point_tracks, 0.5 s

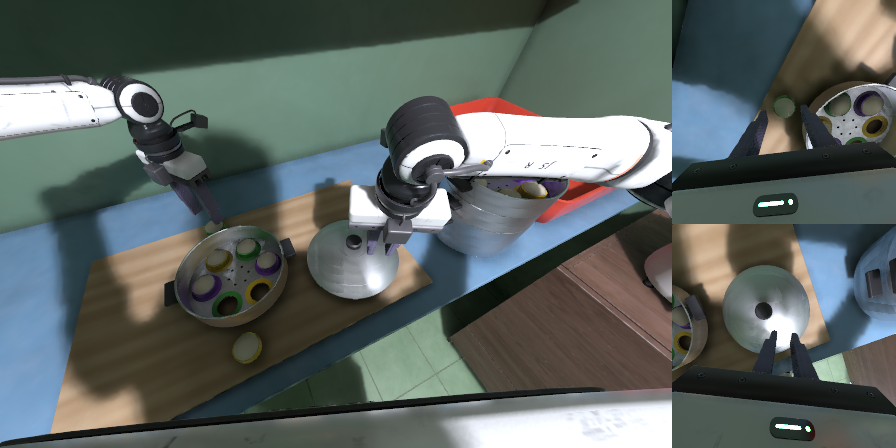R 85 46 438, 1 47 88, 100 5 -4, 24. L -318 -26 548, 0 65 76, 90 33 -28, 62. Base. Head -4 50. Camera 489, 0 -64 -77
0: (391.4, 216.0, 0.332)
1: (367.3, 246.1, 0.439)
2: (390.1, 247.4, 0.437)
10: (178.9, 172.0, 0.456)
11: (217.6, 217.7, 0.536)
12: (193.1, 207.0, 0.559)
base: (0.000, 0.000, 0.000)
head: (-0.070, 0.873)

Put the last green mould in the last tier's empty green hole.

0: (391.4, 216.1, 0.332)
1: (367.3, 246.2, 0.439)
2: (390.2, 247.5, 0.437)
10: (184.1, 180.0, 0.471)
11: (220.9, 223.3, 0.551)
12: (196.9, 212.6, 0.574)
